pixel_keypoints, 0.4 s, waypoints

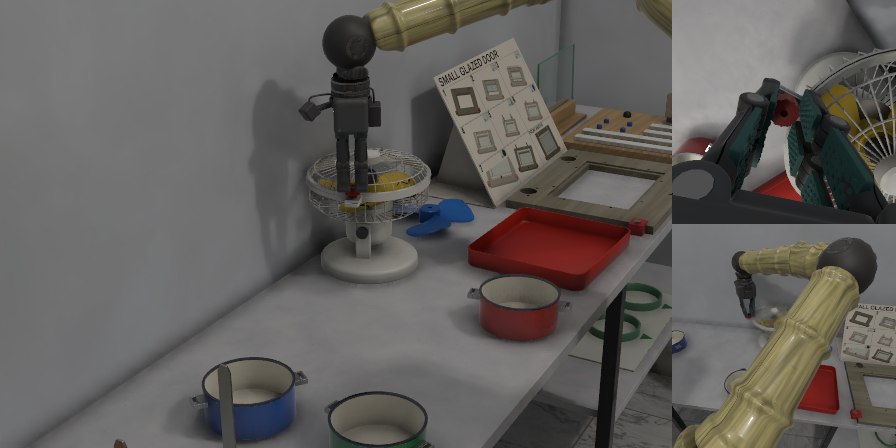R 28 -77 1777, 3 92 39, 2 -39 92, 20. Camera 822, -2 -92 -38

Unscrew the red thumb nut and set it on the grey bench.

R514327500515438497515421503
